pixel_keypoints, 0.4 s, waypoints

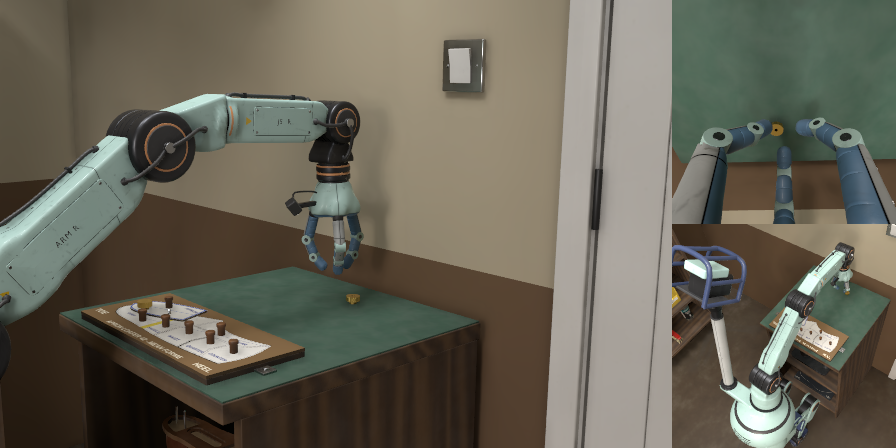R -1 70 1433, 2 98 21, -16 -20 97, 32, tips 0 -24 147, 21 12 147, -20 12 147. Base. Camera 414, 0 -98 -19

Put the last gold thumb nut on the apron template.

R515480511518583510512571510t500500500i500500500m500500500
